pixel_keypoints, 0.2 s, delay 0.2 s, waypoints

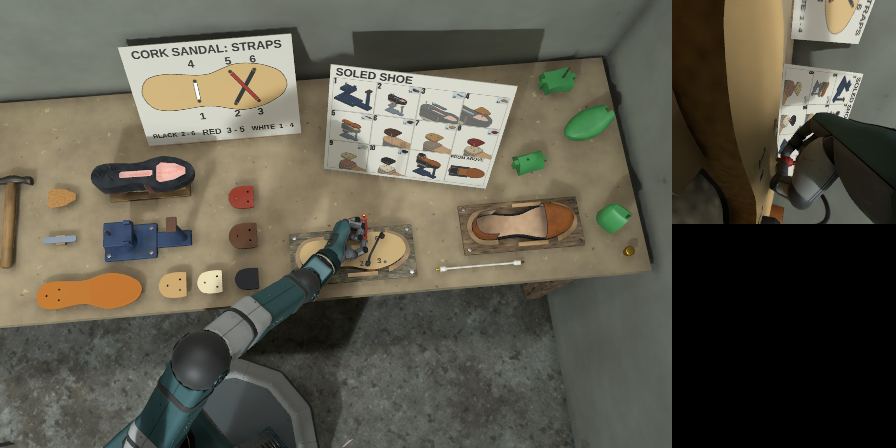R 80 31 1491, 81 3 59, -4 -99 11, 1, tips 17 35 106, 19 56 108, 7 45 62. Base. Camera 1482, 0 -28 -96

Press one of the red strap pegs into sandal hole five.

R492516502531526501531509502t505519488i504483489m500499500
